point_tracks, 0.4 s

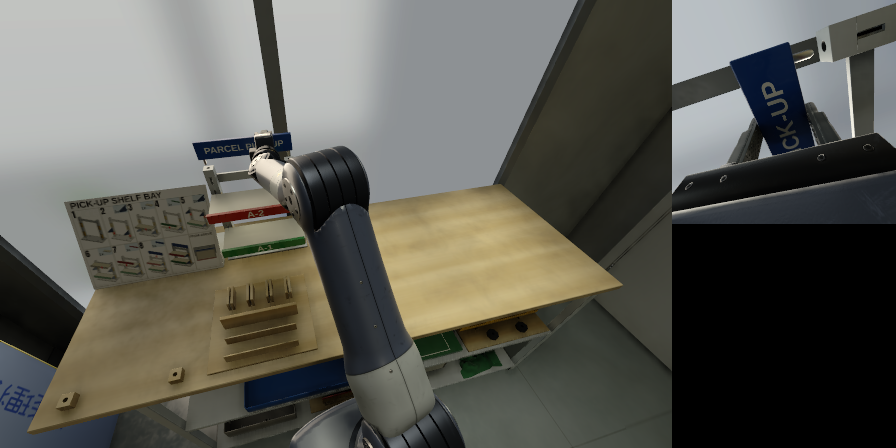R -212 -245 832, -22 -54 81, 3 83 56, 55. Base. Camera 783, 0 -74 -67
0: (265.9, 156.1, 0.734)
1: (263.2, 130.2, 0.811)
2: (267.6, 154.7, 0.853)
base: (0.000, 0.000, 0.000)

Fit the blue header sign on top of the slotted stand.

0: (266.3, 156.3, 0.742)
1: (263.9, 132.2, 0.821)
2: (267.6, 153.2, 0.858)
